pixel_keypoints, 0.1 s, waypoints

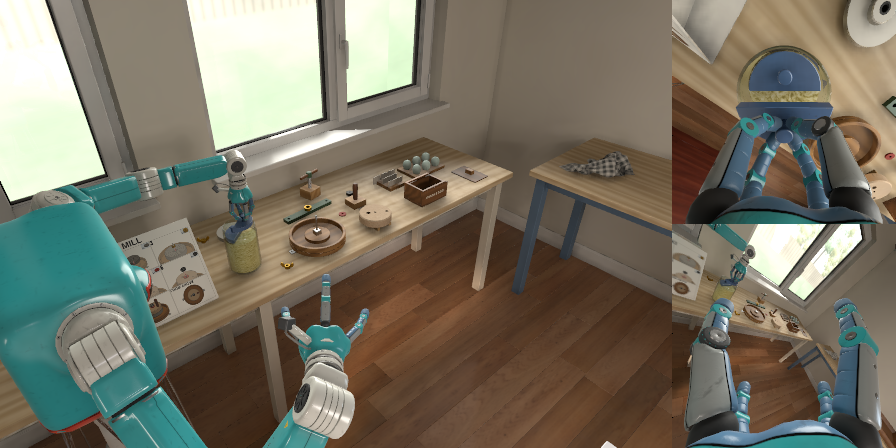R -20 163 848, -1 -45 89, 100 3 2, 126, tips 0 -73 123, 72 0 123, 0 72 123, -72 0 123. L -332 -25 1660, 2 84 55, -56 -45 70, 10, tips 0 12 123, 12 0 123, 0 -11 123, -11 0 122. Base. Camera 1103, -4 -83 -55

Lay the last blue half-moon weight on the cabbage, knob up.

R487701500449630500528633500t500500500 L403448503406489501409493505t500483489i476501484m500525483r523501485 B500500500
